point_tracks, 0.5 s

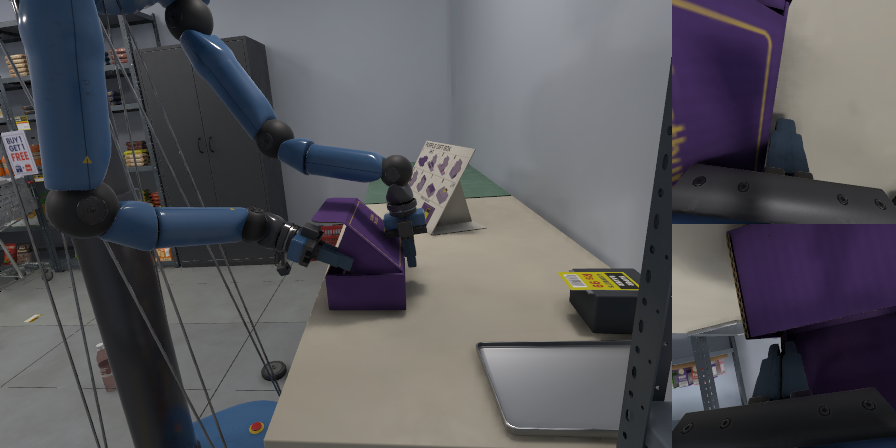R 25 80 827, 93 36 -8, 20 -33 92, 6. L 185 90 942, 21 94 26, 96 -16 -22, 0. Base. Camera 1222, -9 -95 -28
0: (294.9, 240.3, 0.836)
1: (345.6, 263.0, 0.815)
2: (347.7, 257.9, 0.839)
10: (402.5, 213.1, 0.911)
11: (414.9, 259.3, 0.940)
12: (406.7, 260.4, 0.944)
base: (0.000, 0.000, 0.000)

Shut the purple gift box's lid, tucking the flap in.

0: (295.3, 239.8, 0.836)
1: (345.1, 264.6, 0.807)
2: (348.7, 255.9, 0.848)
10: (401.4, 214.3, 0.912)
11: (414.2, 260.2, 0.941)
12: (406.0, 261.3, 0.945)
